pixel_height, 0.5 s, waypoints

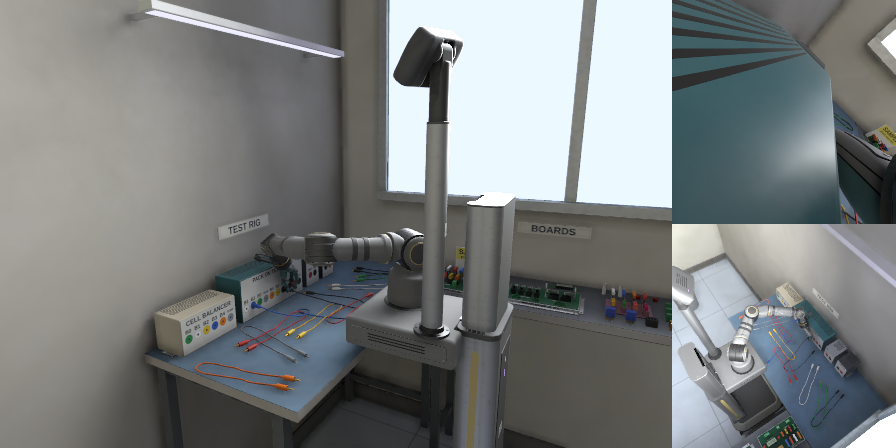R -185 573 1489, -8 100 0, 57 5 82, 6, tips 9 31 103, 18 49 105, 3 49 106. Base. Camera 625, 0 22 98, 100 2 0

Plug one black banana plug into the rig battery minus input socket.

R287288051501499501494t507525488i498481491m501489495 B500500500
